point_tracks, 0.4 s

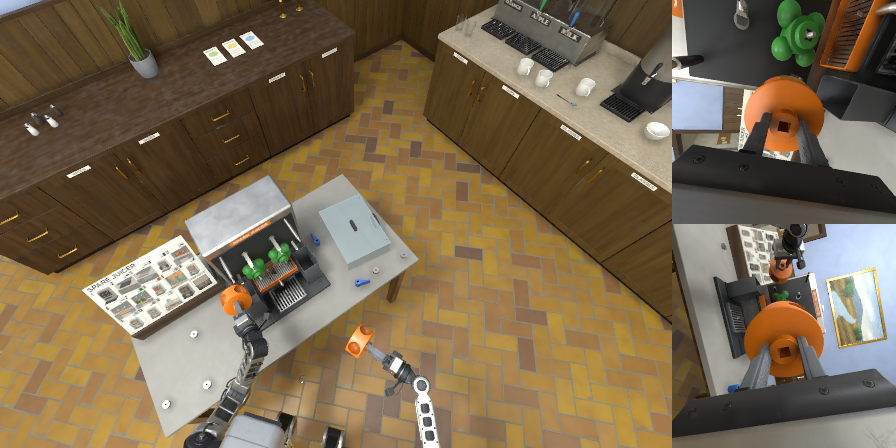R 121 451 1203, -81 -48 32, -6 -49 -87, 37. L -372 320 1274, -51 -50 70, 25 69 68, 37. Base. Camera 1574, -6 -49 -87
0: (397.2, 367.9, 1.165)
1: (368.0, 348.5, 1.228)
2: (368.5, 346.0, 1.179)
10: (248.4, 328.9, 1.190)
11: (241.5, 310.1, 1.294)
12: (234.8, 302.4, 1.255)
base: (0.000, 0.000, 0.000)

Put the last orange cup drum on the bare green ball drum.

0: (397.1, 368.0, 1.164)
1: (368.1, 347.7, 1.211)
2: (368.3, 346.9, 1.194)
10: (274.8, 323.8, 1.181)
11: (261.9, 299.8, 1.262)
12: (258.2, 295.3, 1.222)
